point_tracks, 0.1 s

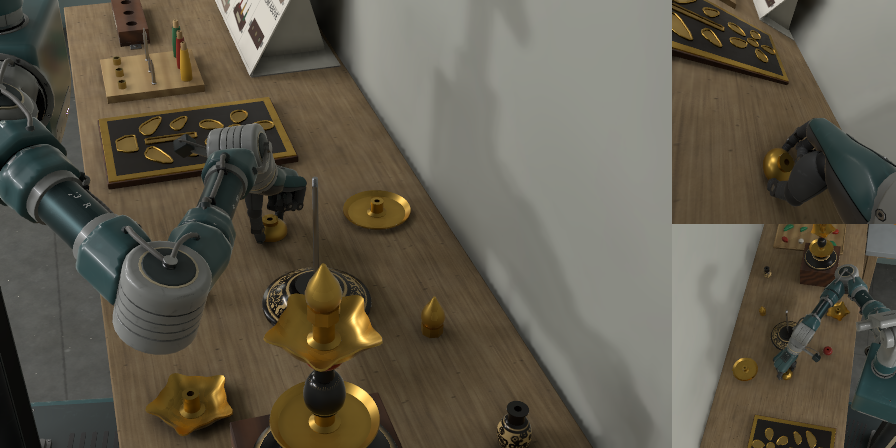R -104 1 1510, 0 82 58, 41 -53 74, 29, tips 15 16 124, 14 75 125, 7 45 63, -10 42 56, -22 42 51. Base. Camera 888, 0 -82 -58
0: (265.7, 158.1, 1.440)
1: (261.6, 231.8, 1.491)
2: (276.1, 215.3, 1.528)
3: (0.015, 0.016, 0.124)
4: (0.014, 0.075, 0.125)
5: (0.007, 0.045, 0.063)
6: (-0.010, 0.042, 0.056)
7: (-0.022, 0.042, 0.051)
base: (0.000, 0.000, 0.000)

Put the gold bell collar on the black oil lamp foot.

0: (265.4, 146.0, 1.427)
1: (263.7, 218.1, 1.484)
2: (273.8, 206.8, 1.510)
3: (0.018, 0.045, 0.117)
4: (0.018, 0.050, 0.119)
6: (-0.011, 0.042, 0.056)
